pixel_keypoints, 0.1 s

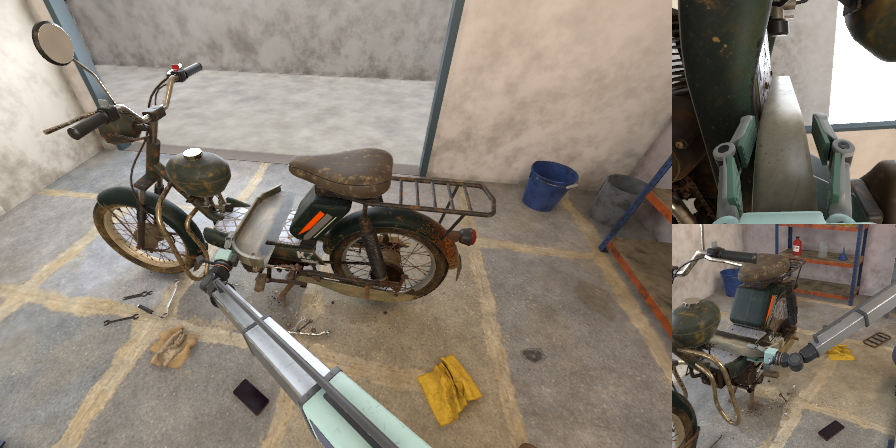R -414 65 1263, 8 -67 74, 1 -74 -68, 57. Base. Head 3 41. Camera 1358, 0 -75 -66

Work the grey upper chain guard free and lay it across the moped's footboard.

R388557502400534505396511497 B500500500
